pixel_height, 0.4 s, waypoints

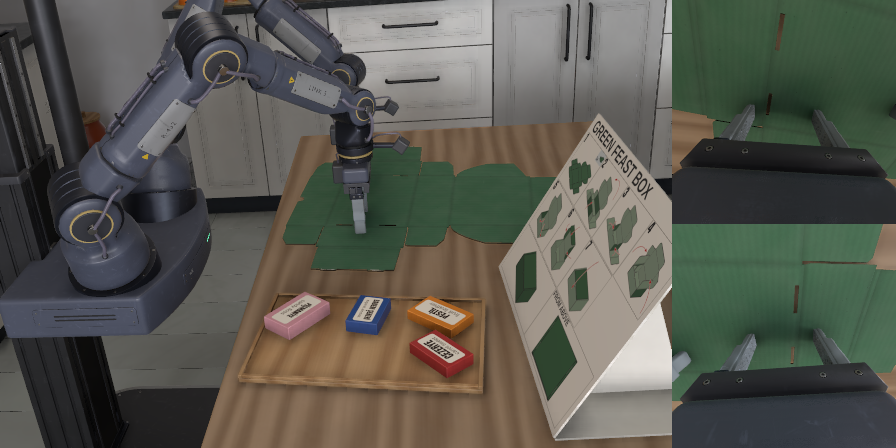R -8 684 1397, 1 100 0, -7 0 -100, 81. L -13 684 1598, 2 100 0, -7 0 -100, 81. Base. Camera 699, -4 45 89, 100 8 0

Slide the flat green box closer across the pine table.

R334216011500488502501 L322176011500488502501 B500500500
